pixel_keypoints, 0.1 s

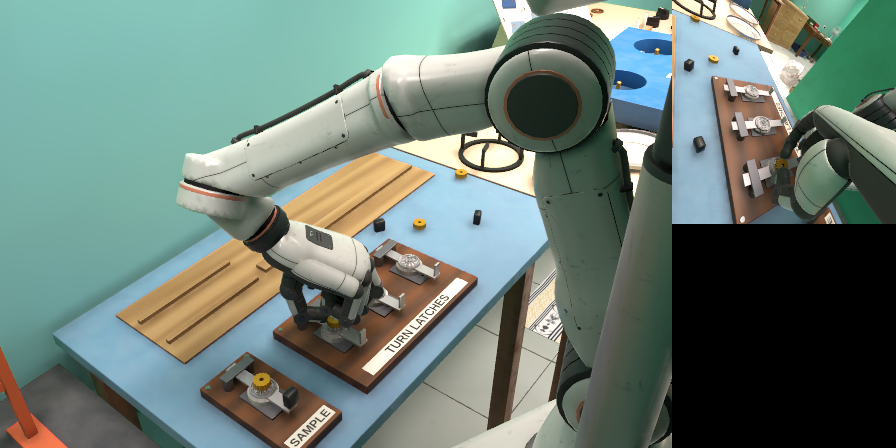R -1 141 1005, 5 82 57, 100 -8 3, 6, tips 22 48 155, 28 85 157, 9 64 89, -14 61 79, -31 59 73. Base. Camera 736, -4 -82 -57

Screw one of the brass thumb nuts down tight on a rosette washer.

R494546501491644502505643501t506523489i501479488m500500500r500500500l501500501 B500500500
